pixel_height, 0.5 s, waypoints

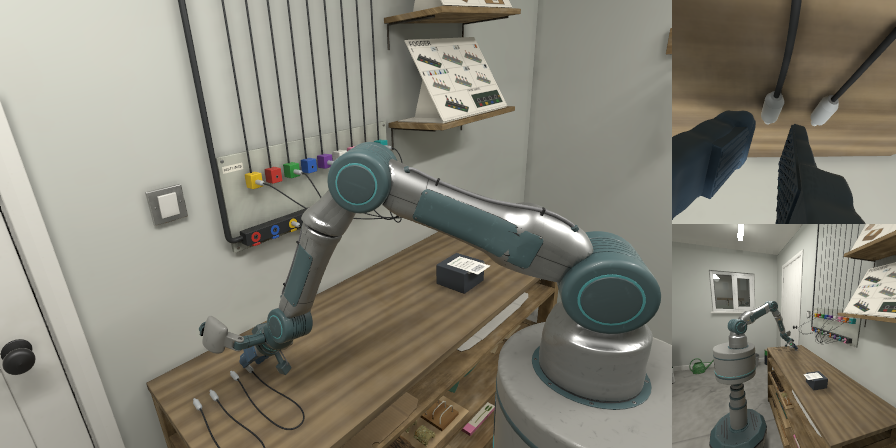R -290 674 869, -58 69 43, -75 -26 -61, 21. Base. Camera 716, -3 35 94, 100 9 0

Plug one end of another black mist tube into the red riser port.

R246365017506502505500 B500500500
